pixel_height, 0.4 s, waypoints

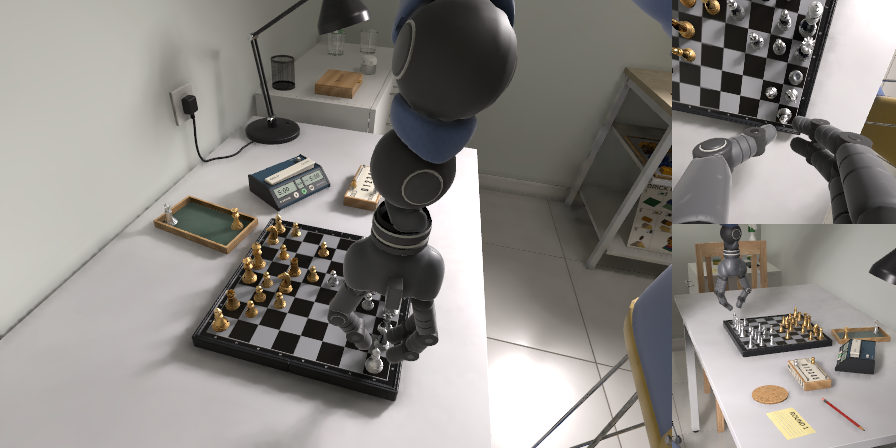R 76 437 311, 0 100 0, 99 0 -11, 19, tips 0 -21 176, 15 20 178, -15 20 178. Camera 532, 2 62 79, 100 -4 0

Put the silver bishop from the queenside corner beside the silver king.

R375354059500500500501t500499500i500501500m500501500
